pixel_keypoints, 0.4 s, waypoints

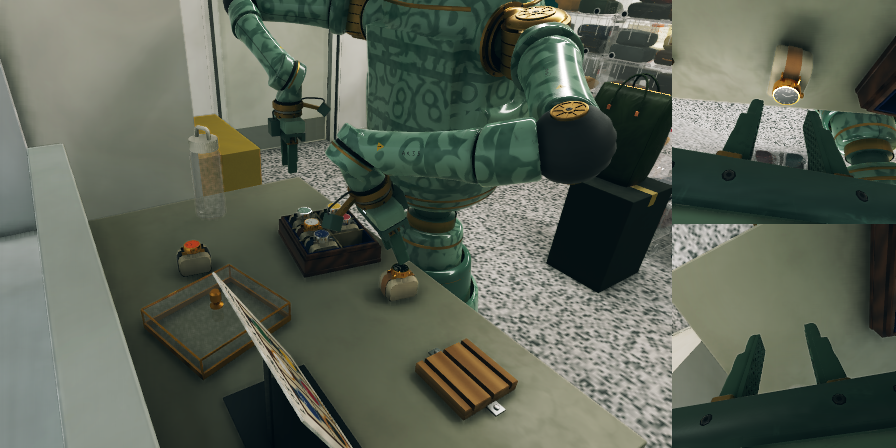R -113 -145 1118, -3 87 49, 37 47 -80, 41. L 105 44 816, 36 73 58, -36 -47 81, 40. Base. Camera 539, 3 -87 -49

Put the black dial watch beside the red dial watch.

R452336500 L541491539552548539570579532 B500500500
